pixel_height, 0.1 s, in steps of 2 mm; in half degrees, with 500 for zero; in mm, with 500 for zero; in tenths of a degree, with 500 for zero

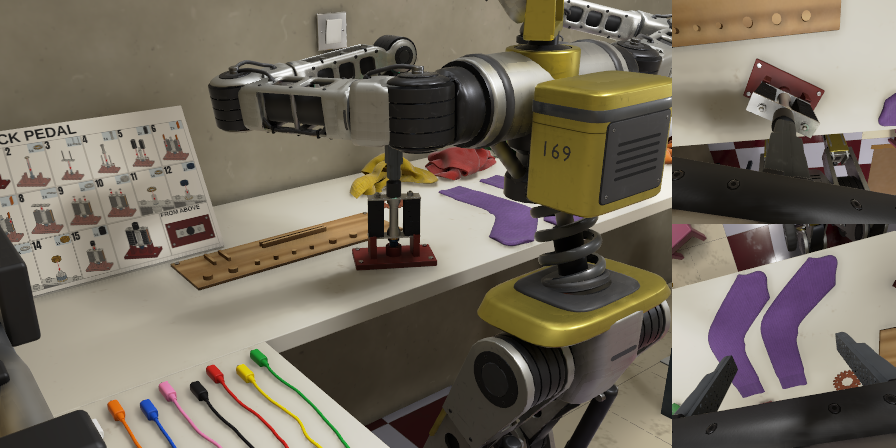R 383 295 1378, 0 100 0, -82 0 -57, 110. L 94 356 1188, 0 100 0, 96 0 28, 0. Base. Camera 1347, -1 36 93, 100 3 0

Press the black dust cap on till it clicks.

R528112526 L393176491500500500500
